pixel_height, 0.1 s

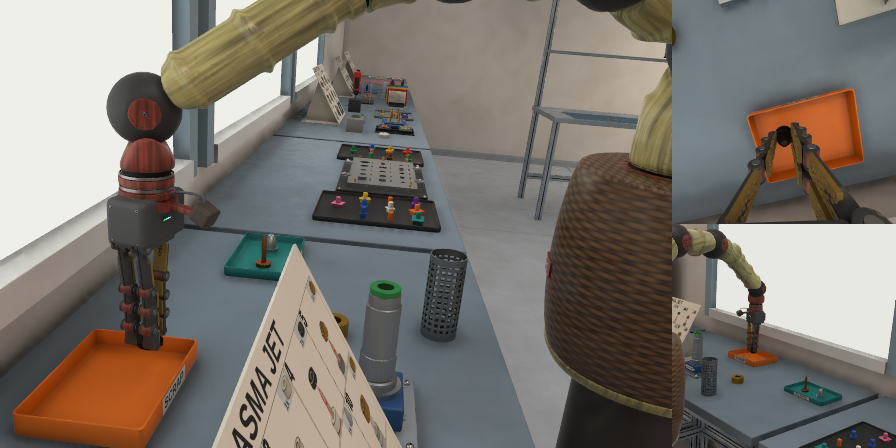R -209 383 682, 0 100 0, -29 0 -96, 22. Camera 460, 2 31 95, 100 -8 0

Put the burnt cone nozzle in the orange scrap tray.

R148327078500500500478
